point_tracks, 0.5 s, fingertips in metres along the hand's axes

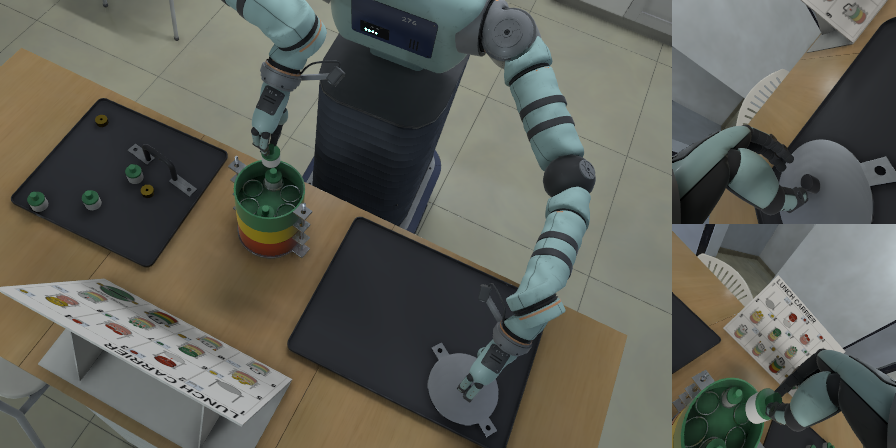R -113 -132 1030, -9 48 87, -49 74 -46, 3, tips 13 29 104, 13 50 105, 6 38 53. L 244 279 1089, -8 49 87, 55 -70 45, 30, tips 13 -18 104, 20 -61 105, 5 -61 105. Base. Camera 1125, 8 -49 -87
0: (268.1, 98.4, 0.925)
1: (272.3, 140.7, 1.035)
2: (265.1, 149.7, 1.025)
3 thumb: (0.013, 0.029, 0.104)
4 index: (0.013, 0.050, 0.105)
5 middle: (0.006, 0.038, 0.053)
10: (490.7, 357.9, 0.985)
11: (476.9, 366.8, 1.100)
12: (464.3, 389.6, 1.078)
13 thumb: (0.013, -0.018, 0.104)
14 index: (0.020, -0.061, 0.105)
15 middle: (0.005, -0.061, 0.105)
base: (0.000, 0.000, 0.000)

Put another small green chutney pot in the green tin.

0: (288.1, 142.6, 0.976)
1: (289.7, 179.4, 1.084)
2: (283.8, 187.4, 1.075)
3 thumb: (0.014, 0.039, 0.100)
4 index: (0.015, 0.038, 0.101)
10: (490.6, 358.1, 0.985)
11: (476.8, 367.0, 1.100)
12: (464.2, 389.7, 1.078)
13 thumb: (0.013, -0.018, 0.105)
14 index: (0.020, -0.060, 0.105)
